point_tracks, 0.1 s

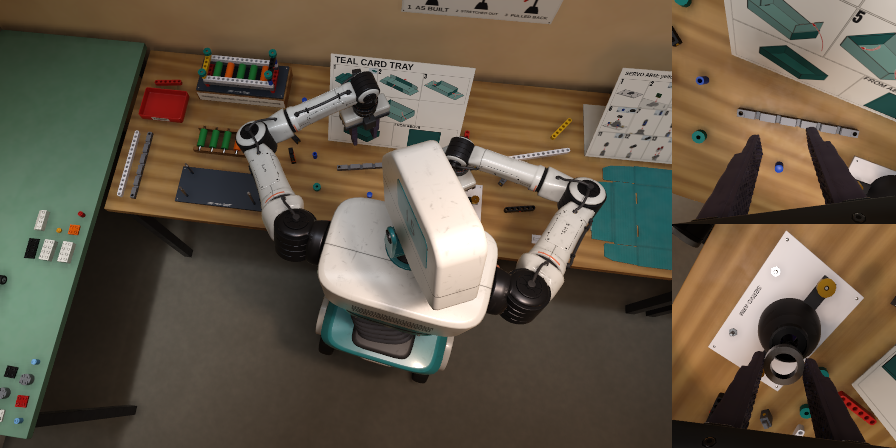R 354 -114 1498, 19 25 95, -36 -88 30, 44. L 83 -258 1493, 4 31 95, 93 -36 8, 50. Base. Camera 1524, -4 -30 -95
0: (456.2, 170.3, 1.384)
1: (459.2, 193.7, 1.488)
2: (450.0, 175.3, 1.508)
10: (363.4, 114.9, 1.379)
11: (373.8, 131.5, 1.496)
12: (352.0, 139.8, 1.491)
base: (0.000, 0.000, 0.000)

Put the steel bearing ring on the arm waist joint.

0: (452.7, 172.8, 1.403)
1: (455.2, 194.0, 1.509)
2: (447.3, 179.0, 1.525)
10: (363.6, 115.0, 1.379)
11: (374.0, 131.5, 1.496)
12: (352.1, 139.8, 1.490)
